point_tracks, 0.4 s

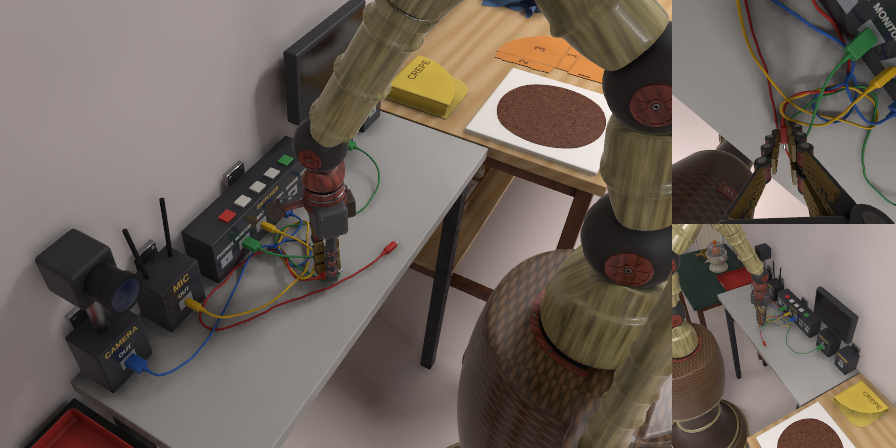R -11 78 1150, 4 70 71, -29 -67 68, 11. Base. Camera 910, 0 -71 -71
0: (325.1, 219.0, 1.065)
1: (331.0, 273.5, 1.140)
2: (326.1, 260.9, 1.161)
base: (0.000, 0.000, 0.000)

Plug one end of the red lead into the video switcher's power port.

0: (345.3, 184.0, 1.084)
1: (349.9, 236.6, 1.165)
2: (343.4, 230.0, 1.177)
